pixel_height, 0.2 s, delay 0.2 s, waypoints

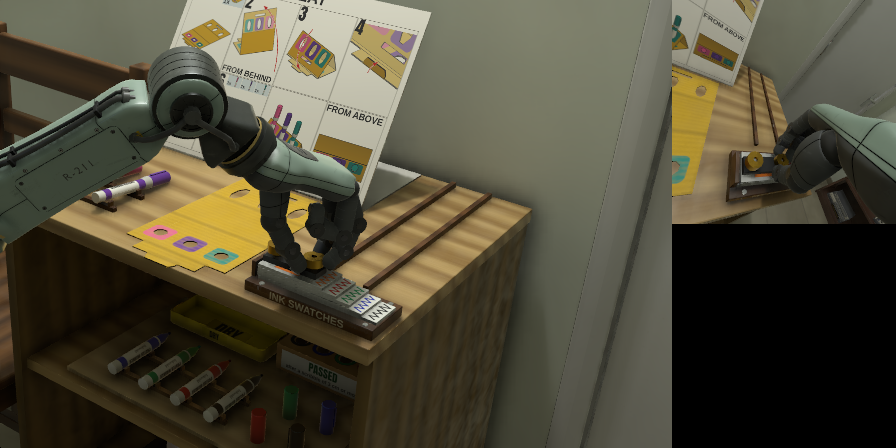R 15 479 924, 14 99 7, 89 -16 43, 14, tips 19 38 148, 31 71 150, 7 72 149, -14 52 67. Camera 537, 4 43 90, 100 -9 0

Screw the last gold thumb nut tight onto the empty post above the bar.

R312252060500500500501t500499500i499501500m501501500r500500500
